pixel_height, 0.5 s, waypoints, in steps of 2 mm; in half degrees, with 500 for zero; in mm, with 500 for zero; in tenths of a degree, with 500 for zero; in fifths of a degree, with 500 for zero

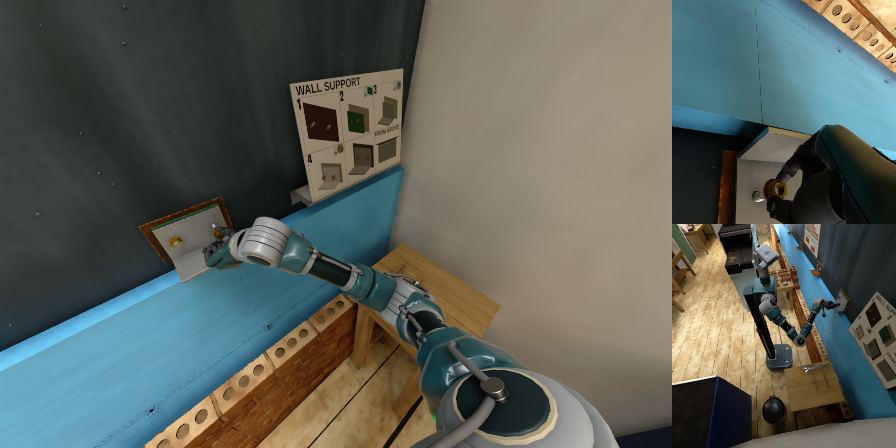R -282 386 411, -66 0 75, -37 87 -33, 6, tips 15 33 124, 15 61 125, 7 45 62, -10 43 56, -22 42 51. Base. Head -32 40. Camera 1542, 0 65 76, 100 0 0

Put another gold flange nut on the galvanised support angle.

R218232578499500500494t502513496i502486496m500500500r500500500l501499501 B500500500 E500500
